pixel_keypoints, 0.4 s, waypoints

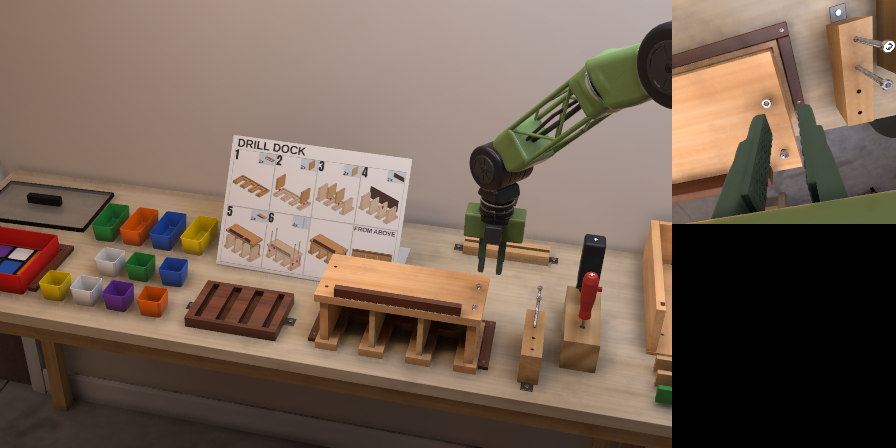R 302 94 1835, 0 85 52, 97 13 -21, 24. Base. Camera 1224, 1 -85 -53

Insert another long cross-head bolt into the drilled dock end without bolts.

R712492477693569478716574478 B500500500
